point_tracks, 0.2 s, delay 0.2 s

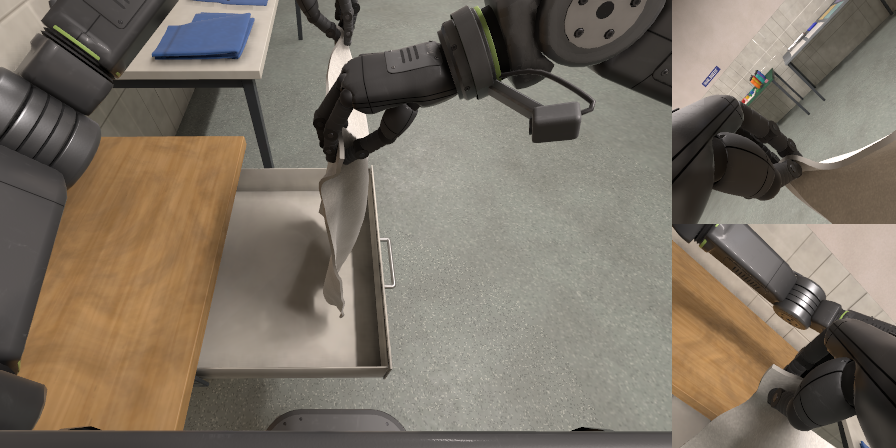R 8 -67 314, -37 53 76, -93 -21 -30, 0, tips 14 38 102, 13 50 105, 3 48 104, -11 43 102, -23 44 92. L 5 -260 448, 37 48 79, -93 22 30, 0, tips 16 -40 102, 20 -47 106, 3 -43 103, -10 -41 102, -23 -42 91. Base. Head 0 55. Camera 1350, 0 -57 -82
0: (412.3, 33.6, 0.223)
1: (353.1, 157.1, 0.317)
2: (334.2, 151.4, 0.311)
3: (0.014, 0.038, 0.102)
4: (0.013, 0.050, 0.105)
5: (0.003, 0.048, 0.104)
6: (-0.011, 0.043, 0.102)
7: (-0.023, 0.044, 0.092)
10: (299.3, -68.6, 0.353)
11: (332.2, 38.1, 0.451)
12: (345.7, 32.4, 0.445)
13: (0.016, -0.040, 0.102)
14: (0.020, -0.047, 0.106)
15: (0.003, -0.043, 0.103)
16: (-0.010, -0.041, 0.102)
17: (-0.023, -0.042, 0.091)
base: (0.000, 0.000, 0.000)
head: (0.002, 0.961)

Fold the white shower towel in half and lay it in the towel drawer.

0: (410.4, 45.4, 0.230)
1: (353.1, 162.7, 0.324)
2: (334.5, 157.2, 0.318)
3: (0.016, 0.061, 0.089)
4: (0.017, 0.030, 0.097)
5: (0.004, 0.041, 0.101)
10: (300.3, -59.3, 0.360)
11: (332.5, 43.8, 0.458)
12: (345.8, 38.3, 0.452)
13: (0.017, -0.065, 0.087)
14: (0.016, -0.028, 0.097)
15: (0.004, -0.038, 0.101)
head: (0.001, 0.960)
